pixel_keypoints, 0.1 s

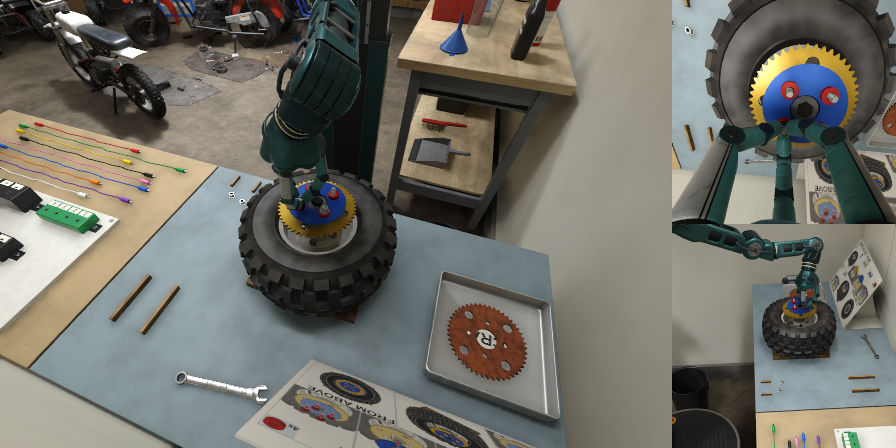R -67 -49 551, -1 64 77, 73 54 -43, 7, tips 0 -11 151, 10 6 152, -11 6 152. Base. Camera 615, 1 -64 -77

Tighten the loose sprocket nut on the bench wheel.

R455373497458454495465462500t500515492i481489487m520489487 B500500500
